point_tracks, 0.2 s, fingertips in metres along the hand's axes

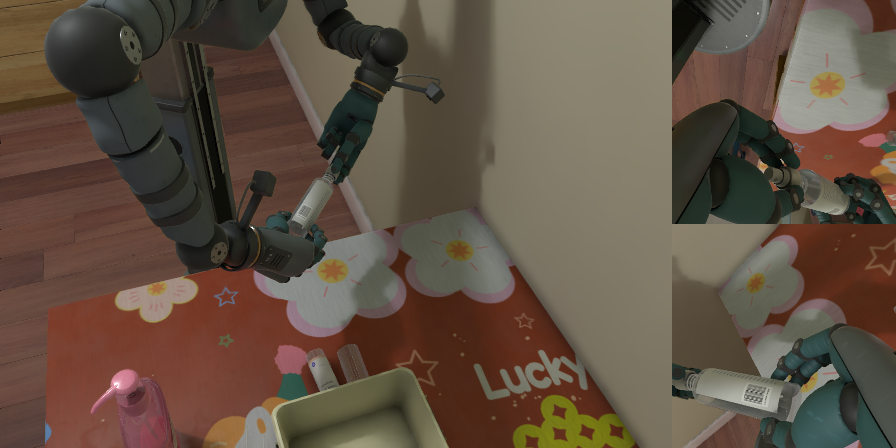R -57 3 899, 5 -36 93, 82 55 16, 27, tips 16 25 124, 23 68 125, 5 66 124, -10 43 56, -22 42 51. L -1 -86 958, -42 77 -47, 18 -44 -88, 13, tips 15 -32 124, 23 -59 125, 5 -62 125, -10 -43 56, -22 -42 51. Camera 1490, 0 -69 -73
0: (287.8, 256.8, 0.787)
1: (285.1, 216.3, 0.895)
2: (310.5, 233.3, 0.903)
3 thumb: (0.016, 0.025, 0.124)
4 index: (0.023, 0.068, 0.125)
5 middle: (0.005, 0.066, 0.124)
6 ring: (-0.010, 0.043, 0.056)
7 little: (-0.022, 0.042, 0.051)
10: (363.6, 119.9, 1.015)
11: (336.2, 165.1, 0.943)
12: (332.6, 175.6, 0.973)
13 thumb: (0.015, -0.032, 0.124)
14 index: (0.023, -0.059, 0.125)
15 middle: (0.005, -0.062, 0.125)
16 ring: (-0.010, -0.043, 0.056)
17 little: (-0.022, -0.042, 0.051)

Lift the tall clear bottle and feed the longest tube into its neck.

0: (287.8, 256.7, 0.787)
1: (289.1, 218.9, 0.896)
2: (306.4, 230.5, 0.901)
3 thumb: (0.020, 0.066, 0.105)
4 index: (0.021, 0.046, 0.117)
5 middle: (0.005, 0.047, 0.116)
6 ring: (-0.010, 0.043, 0.055)
7 little: (-0.021, 0.042, 0.051)
10: (362.0, 121.7, 1.013)
11: (333.4, 168.8, 0.947)
12: (332.6, 175.8, 0.964)
13 thumb: (0.014, -0.044, 0.120)
14 index: (0.022, -0.055, 0.124)
15 middle: (0.005, -0.054, 0.122)
17 little: (-0.021, -0.041, 0.052)
